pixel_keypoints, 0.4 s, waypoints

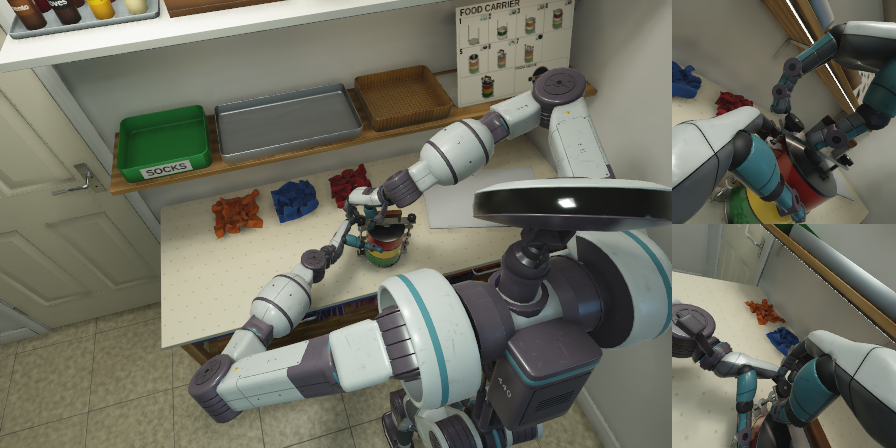R 84 -13 1254, 3 59 81, -75 -52 40, 43, tips 21 27 153, 34 90 154, 9 90 154. L 130 33 1324, 96 3 27, 14 80 -58, 108, tips 21 5 154, 29 -124 155, 5 -121 155. Base. Camera 2036, -2 -58 -81

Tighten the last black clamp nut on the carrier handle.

R526456501531498503518485500t500505500i500496500m500495500 L503512500541533504534493497t498478503i500509502m501510500
